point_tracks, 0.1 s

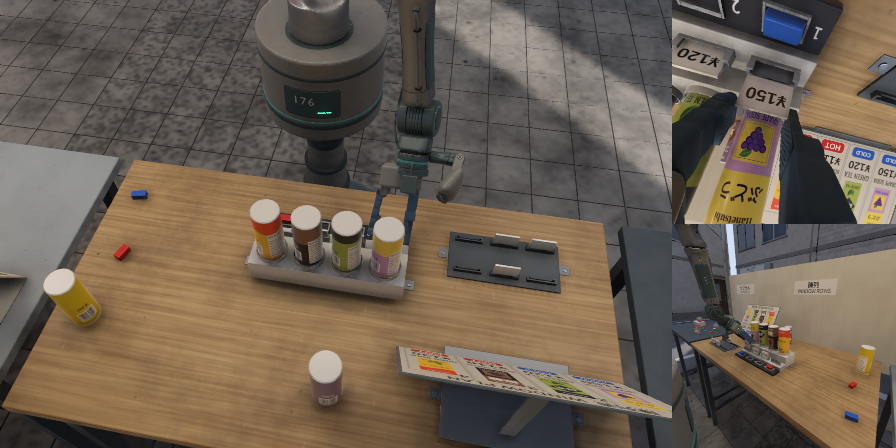R 136 28 1115, -12 97 22, 98 15 -13, 51. Base. Camera 1017, -1 -58 -81
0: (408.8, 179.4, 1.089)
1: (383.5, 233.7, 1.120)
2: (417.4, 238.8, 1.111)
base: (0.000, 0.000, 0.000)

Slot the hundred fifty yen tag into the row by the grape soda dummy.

0: (408.4, 181.4, 1.093)
1: (384.4, 235.8, 1.123)
2: (415.6, 240.4, 1.116)
